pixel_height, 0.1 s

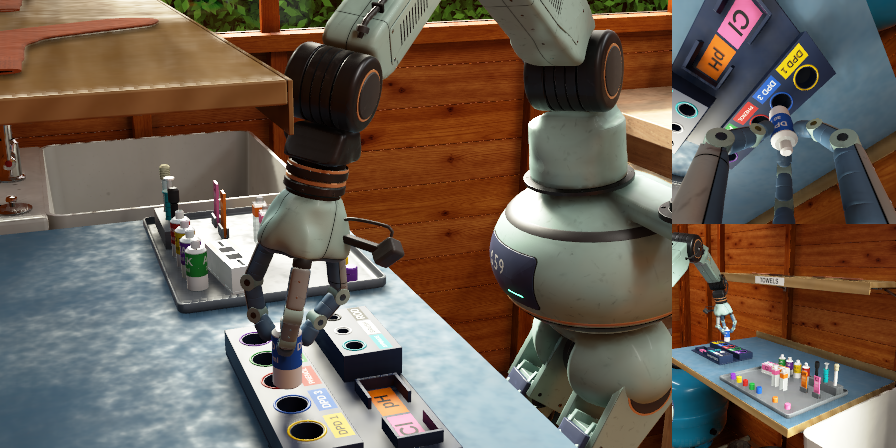R -54 402 855, -20 98 -5, -83 -19 -52, 25, tips 0 -21 146, 18 10 146, -17 10 146. Base. Camera 512, 0 32 95, 100 1 0

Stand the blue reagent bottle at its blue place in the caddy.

R289344103499500500485t500510496i487493494m512493494 B500500500
